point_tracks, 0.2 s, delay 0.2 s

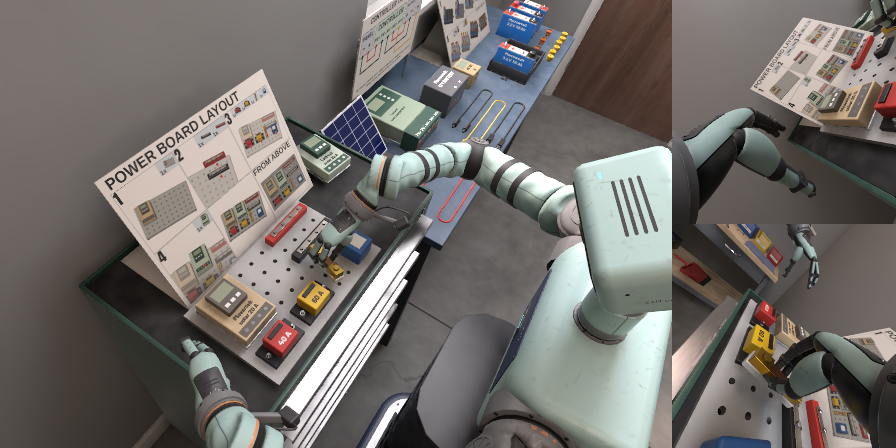R -17 71 909, -23 68 70, -77 30 -55, 10, tips 13 28 104, 18 51 105, 4 52 105. L -201 224 686, -39 31 87, 42 90 -13, 77, tips 13 6 105, 18 -84 106, 3 -84 106. Base. Camera 830, 10 -62 -78
0: (341.1, 217.2, 0.825)
1: (332.4, 256.0, 0.917)
2: (320.6, 261.2, 0.901)
3: (0.013, 0.028, 0.104)
4: (0.018, 0.051, 0.105)
5: (0.004, 0.052, 0.105)
10: (214.3, 369.9, 0.581)
11: (214.0, 403.1, 0.679)
12: (189.5, 342.0, 0.692)
13: (0.013, 0.006, 0.105)
14: (0.018, -0.084, 0.106)
15: (0.003, -0.084, 0.106)
base: (0.000, 0.000, 0.000)

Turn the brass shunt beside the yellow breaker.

0: (339.8, 219.0, 0.833)
1: (330.3, 259.1, 0.921)
2: (324.1, 264.2, 0.908)
3: (0.014, 0.037, 0.101)
4: (0.018, 0.045, 0.103)
5: (0.004, 0.049, 0.104)
10: (214.1, 370.2, 0.581)
11: (213.8, 403.2, 0.679)
12: (189.4, 342.3, 0.692)
15: (0.003, -0.085, 0.106)
